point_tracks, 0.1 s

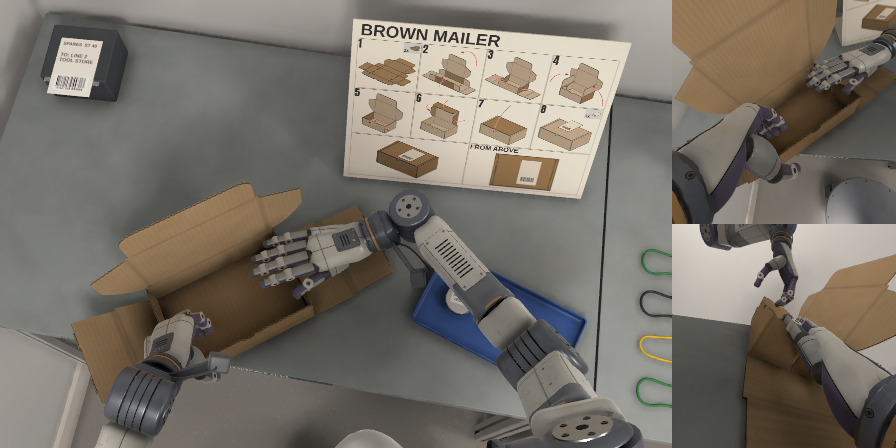R -58 100 1282, -57 52 63, -75 -3 -66, 30, tips 56 103 75, 26 144 97, 4 153 102, -18 145 98, -40 122 85. L -193 194 1142, 32 36 88, 27 85 -45, 57, tips 15 -10 124, 21 -83 126, 4 -82 126, -12 -83 122, -27 -85 109. Camera 1245, -1 -33 -94
0: (341.5, 246.0, 1.206)
1: (312.4, 281.3, 1.298)
2: (289.4, 282.0, 1.265)
3: (0.056, 0.103, 0.075)
4: (0.026, 0.144, 0.097)
5: (0.004, 0.153, 0.102)
6: (-0.018, 0.145, 0.098)
7: (-0.040, 0.122, 0.085)
10: (167.2, 332.2, 1.037)
11: (212.7, 375.0, 1.124)
12: (202.9, 327.7, 1.159)
13: (0.015, -0.010, 0.124)
14: (0.021, -0.083, 0.126)
15: (0.004, -0.082, 0.126)
16: (-0.012, -0.083, 0.122)
17: (-0.027, -0.085, 0.109)

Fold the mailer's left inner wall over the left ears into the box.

0: (341.1, 248.3, 1.212)
1: (313.7, 283.4, 1.306)
2: (289.1, 284.3, 1.272)
3: (0.059, 0.100, 0.077)
4: (0.027, 0.143, 0.097)
7: (-0.041, 0.119, 0.089)
10: (147.2, 343.4, 1.018)
11: (190.5, 386.9, 1.108)
12: (192.8, 335.4, 1.137)
13: (0.015, -0.011, 0.124)
16: (-0.012, -0.084, 0.122)
